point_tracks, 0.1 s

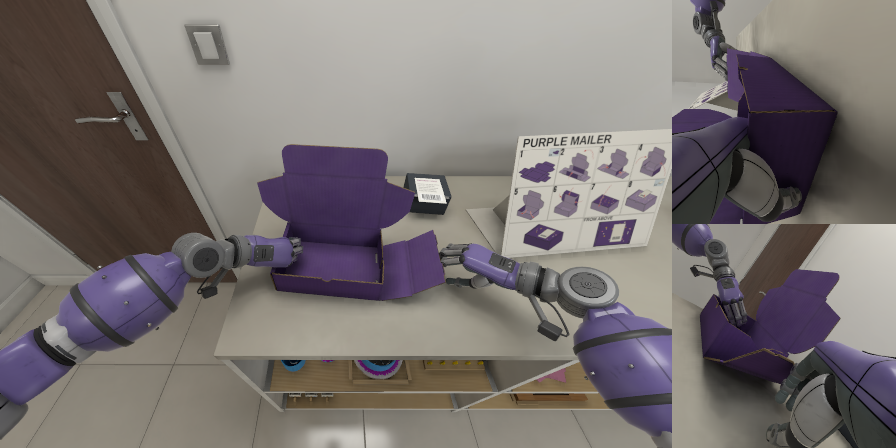R 250 114 556, -39 37 84, -67 -75 1, 24, tips 15 27 125, 21 66 126, 4 66 126, -13 67 122. L -128 67 620, 7 -6 100, -99 -10 6, 6, tips 20 -38 123, 20 -59 125, 4 -60 124, -12 -58 122. Base. Head 0 46. Camera 523, 0 -70 -72
0: (494.3, 260.8, 0.455)
1: (451.0, 280.4, 0.556)
2: (438.1, 265.9, 0.556)
3: (0.015, 0.027, 0.125)
4: (0.021, 0.066, 0.126)
5: (0.004, 0.066, 0.126)
6: (-0.013, 0.067, 0.122)
10: (268.7, 259.3, 0.500)
11: (279.6, 248.7, 0.620)
12: (289.6, 249.8, 0.619)
13: (0.020, -0.038, 0.123)
14: (0.020, -0.059, 0.125)
15: (0.004, -0.060, 0.124)
16: (-0.012, -0.058, 0.122)
base: (0.000, 0.000, 0.000)
head: (-0.001, 0.799)

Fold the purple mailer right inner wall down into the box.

0: (487.1, 254.1, 0.457)
1: (443.7, 274.8, 0.558)
2: (428.9, 258.3, 0.554)
3: (0.015, 0.023, 0.125)
4: (0.021, 0.071, 0.126)
5: (0.004, 0.071, 0.126)
6: (-0.013, 0.072, 0.122)
10: (268.7, 259.6, 0.501)
11: (280.8, 249.0, 0.621)
12: (288.5, 249.9, 0.619)
13: (0.021, -0.047, 0.120)
14: (0.020, -0.055, 0.123)
16: (-0.012, -0.056, 0.121)
head: (-0.002, 0.799)
